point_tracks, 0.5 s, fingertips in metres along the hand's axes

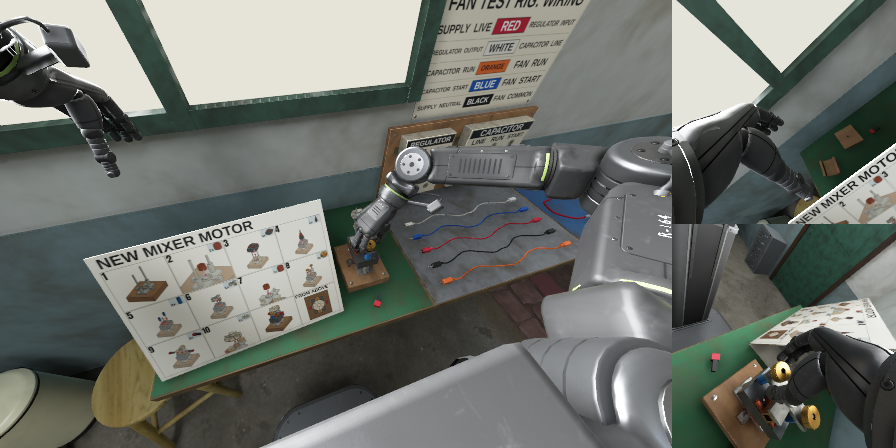R 82 50 534, -1 65 76, -83 42 -37, 34, tips 12 16 104, 20 62 105, 5 62 105, -9 35 53, -19 34 48. L -306 -106 321, 0 66 75, 31 71 -63, 81, tips 13 10 103, 18 -89 104, 3 -90 105, -11 -90 102, -24 -88 86. Base. Camera 1389, 0 -66 -75
0: (377.0, 208.4, 0.443)
1: (378.1, 238.7, 0.544)
2: (360.6, 249.0, 0.524)
3 thumb: (0.012, 0.016, 0.104)
4 index: (0.020, 0.062, 0.105)
5 middle: (0.005, 0.062, 0.105)
6 ring: (-0.009, 0.035, 0.053)
7 little: (-0.019, 0.034, 0.048)
10: (39.4, 43.7, 0.231)
11: (110.4, 169.0, 0.289)
12: (131.3, 133.3, 0.353)
13 thumb: (0.013, 0.010, 0.103)
14 index: (0.018, -0.089, 0.104)
15 middle: (0.003, -0.090, 0.105)
16 ring: (-0.011, -0.090, 0.102)
17 little: (-0.024, -0.088, 0.086)
base: (0.000, 0.000, 0.000)

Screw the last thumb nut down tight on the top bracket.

0: (382.9, 204.0, 0.451)
1: (383.1, 234.9, 0.551)
2: (366.7, 245.6, 0.530)
6 ring: (-0.009, 0.034, 0.055)
7 little: (-0.018, 0.034, 0.049)
10: (38.9, 43.4, 0.231)
11: (110.2, 169.0, 0.289)
12: (131.2, 133.3, 0.352)
